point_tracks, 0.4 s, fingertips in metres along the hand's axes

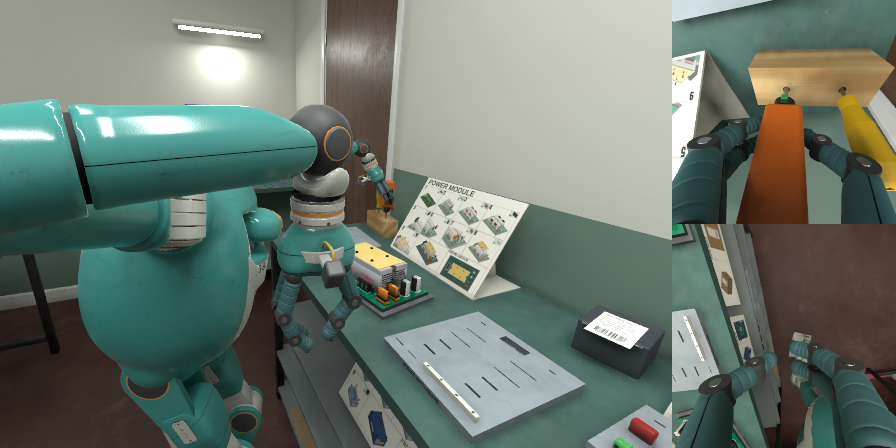R -25 136 421, -3 95 32, -95 8 -31, 14, tips 0 -16 145, 12 14 146, -12 15 146. L 212 -106 1392, 47 82 32, -16 -28 95, 35, tips 0 25 144, 12 -28 147, -12 -28 147. Base. Camera 482, 2 -95 -31
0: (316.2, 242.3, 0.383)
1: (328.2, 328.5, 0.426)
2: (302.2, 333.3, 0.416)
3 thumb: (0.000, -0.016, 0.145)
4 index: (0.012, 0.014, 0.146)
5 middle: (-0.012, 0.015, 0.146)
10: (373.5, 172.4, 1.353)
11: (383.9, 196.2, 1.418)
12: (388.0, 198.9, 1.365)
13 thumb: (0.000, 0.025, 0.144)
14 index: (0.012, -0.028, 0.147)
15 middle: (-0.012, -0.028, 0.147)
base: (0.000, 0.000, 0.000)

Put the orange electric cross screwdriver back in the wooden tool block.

0: (316.0, 242.5, 0.382)
1: (328.0, 328.7, 0.426)
2: (302.0, 333.5, 0.415)
10: (373.3, 173.6, 1.355)
11: (383.6, 197.3, 1.421)
12: (387.9, 200.2, 1.365)
13 thumb: (0.000, 0.027, 0.144)
14 index: (0.012, -0.030, 0.147)
15 middle: (-0.012, -0.030, 0.147)
